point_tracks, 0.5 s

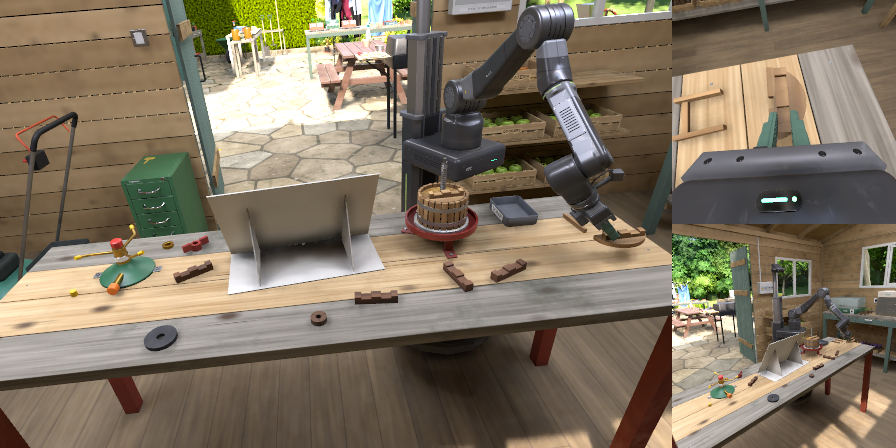R 709 22 1048, 71 63 32, -4 48 -88, 17. Base. Camera 663, -7 -87 -50
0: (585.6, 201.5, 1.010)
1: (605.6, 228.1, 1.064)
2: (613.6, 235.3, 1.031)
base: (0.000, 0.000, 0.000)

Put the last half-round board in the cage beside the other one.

0: (568.8, 171.8, 1.074)
1: (598.3, 205.0, 1.081)
2: (597.3, 208.3, 1.067)
